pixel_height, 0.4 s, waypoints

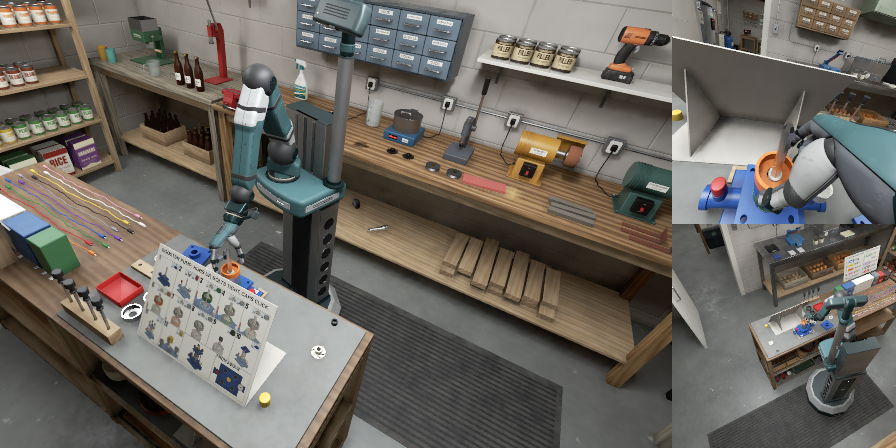R -269 847 834, 29 88 -37, -78 -1 -62, 44, tips 15 6 124, 15 87 126, 6 43 73. Base. Camera 1008, 6 61 79, 100 -9 0

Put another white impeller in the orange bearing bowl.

R228262173500500500499t500501500i500500500m500500500
